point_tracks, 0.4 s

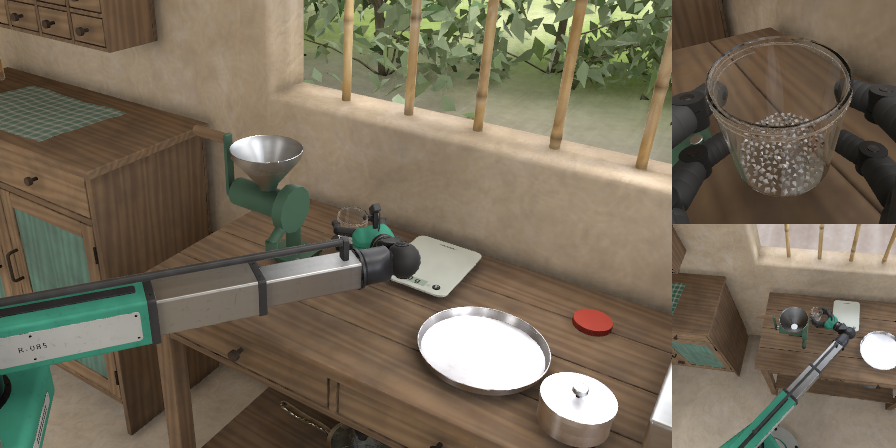R 40 10 1616, -39 -26 88, 92 -18 36, 64, tips 18 -42 146, 18 38 146, -18 39 146, -18 -42 147. Camera 1629, 2 -88 -48
0: (374.4, 241.7, 1.510)
1: (335.5, 230.6, 1.601)
2: (368.0, 224.2, 1.631)
3: (0.018, -0.042, 0.146)
4: (0.018, 0.038, 0.146)
5: (-0.018, 0.039, 0.146)
6: (-0.018, -0.042, 0.147)

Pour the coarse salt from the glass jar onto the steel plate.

0: (381.0, 250.2, 1.444)
1: (352.2, 228.2, 1.545)
2: (381.9, 225.8, 1.558)
3: (0.018, -0.024, 0.144)
4: (0.018, 0.012, 0.141)
5: (-0.018, 0.012, 0.141)
6: (-0.018, -0.015, 0.142)
